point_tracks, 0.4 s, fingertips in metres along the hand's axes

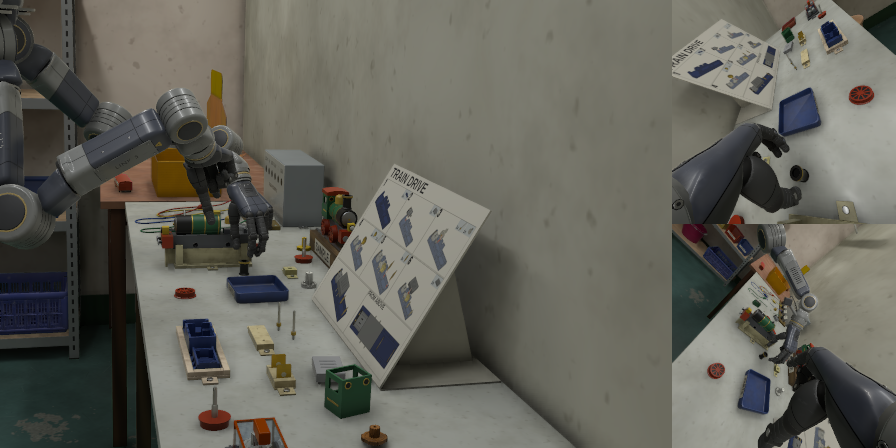R -222 -34 1542, 21 88 42, -4 -42 91, 72, tips 15 -12 123, 15 106 124, 6 43 74, -10 40 67, -21 39 60. L -194 49 1814, -5 97 23, -63 -21 75, 51, tips 15 -13 125, 23 -80 125, 6 -80 125, -10 -40 66, -22 -39 59. Base. Camera 517, 5 -97 -22
0: (194.5, 143.0, 1.492)
1: (210.4, 214.5, 1.501)
2: (214.9, 194.1, 1.584)
3 thumb: (0.015, -0.012, 0.123)
4 index: (0.015, 0.106, 0.124)
5 middle: (0.006, 0.043, 0.074)
6 ring: (-0.010, 0.040, 0.067)
7 little: (-0.021, 0.039, 0.060)
10: (245.6, 191.0, 1.787)
11: (235.0, 242.4, 1.841)
12: (253.5, 250.0, 1.788)
13 thumb: (0.015, -0.013, 0.125)
14 index: (0.023, -0.080, 0.125)
15 middle: (0.006, -0.080, 0.125)
16 ring: (-0.010, -0.040, 0.066)
17 little: (-0.022, -0.039, 0.059)
base: (0.000, 0.000, 0.000)

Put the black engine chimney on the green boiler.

0: (194.5, 143.0, 1.492)
1: (210.5, 214.5, 1.501)
2: (214.9, 194.2, 1.584)
4 index: (0.016, 0.106, 0.124)
6 ring: (-0.010, 0.040, 0.066)
10: (244.9, 205.9, 1.796)
11: (236.9, 257.8, 1.843)
12: (250.8, 263.7, 1.802)
13 thumb: (0.015, -0.024, 0.125)
14 index: (0.023, -0.071, 0.125)
15 middle: (0.006, -0.070, 0.125)
17 little: (-0.021, -0.039, 0.058)
